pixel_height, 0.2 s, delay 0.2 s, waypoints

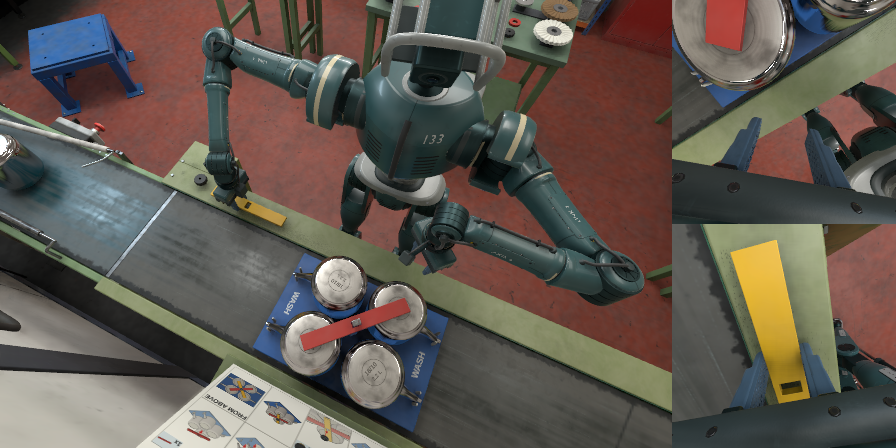R -310 943 541, 0 100 0, 43 0 90, 35. L 219 769 279, -1 100 0, -34 0 94, 50. Base. Camera 965, 1 90 44, 100 -1 0

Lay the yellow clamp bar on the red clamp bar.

R235197061500500500465 L421259196500500499500 B500500500
